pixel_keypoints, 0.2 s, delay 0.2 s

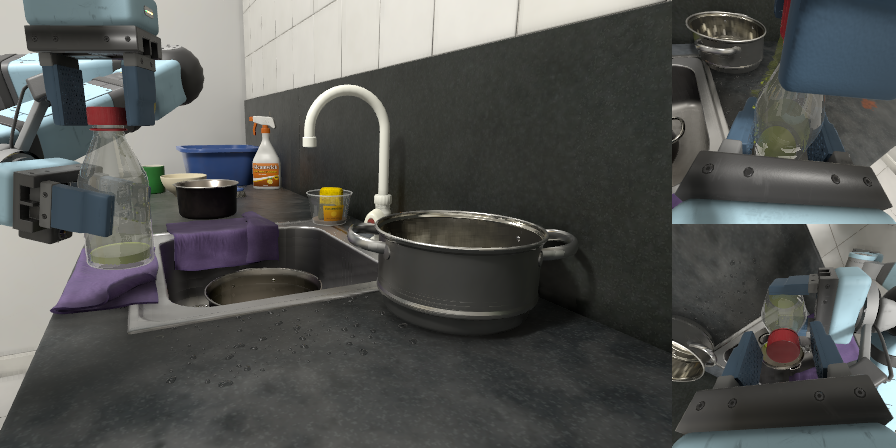R -215 -104 404, 0 98 22, -100 -1 1, 55. L -212 -16 424, 98 21 -7, -11 22 -97, 53. Camera 395, 0 -98 -22

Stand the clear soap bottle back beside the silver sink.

R252115491310307490225308494 L169438497261485504302466494
